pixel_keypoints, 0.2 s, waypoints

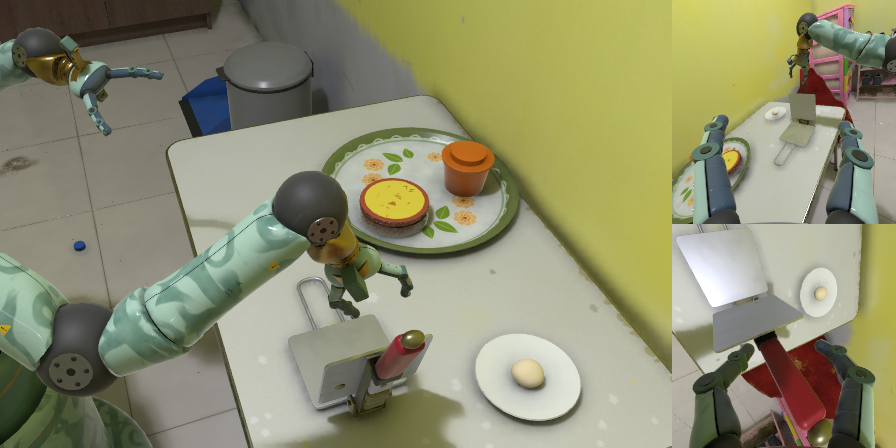R 45 83 751, 39 56 73, 90 -39 -18, 48, tips 0 -29 97, 0 30 97. L -258 -154 882, 82 44 -36, -56 76 -34, 83, tips 0 50 96, 0 -49 97. Camera 795, 1 -74 -67

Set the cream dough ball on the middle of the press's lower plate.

R491534497512623508565589505i500500500 L232266502269360501321274501
